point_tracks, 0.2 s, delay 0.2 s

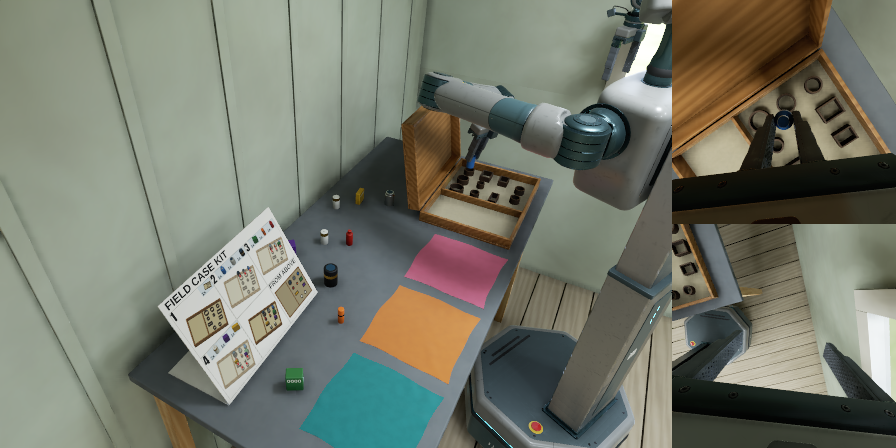R 1028 -554 1792, 0 80 60, 81 -35 47, 128. L 510 -252 1826, -15 64 76, 84 -33 44, 28. Base. Camera 1045, 0 -80 -61
0: (627.4, 38.1, 1.720)
1: (604.4, 76.0, 1.758)
2: (626.3, 67.6, 1.827)
10: (483.7, 130.4, 1.736)
11: (476.1, 153.9, 1.837)
12: (467.0, 157.3, 1.816)
base: (0.000, 0.000, 0.000)

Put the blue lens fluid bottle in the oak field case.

0: (627.4, 38.2, 1.720)
1: (604.3, 76.0, 1.758)
2: (626.3, 67.6, 1.827)
10: (486.2, 126.3, 1.800)
11: (478.6, 149.1, 1.901)
12: (470.5, 151.9, 1.883)
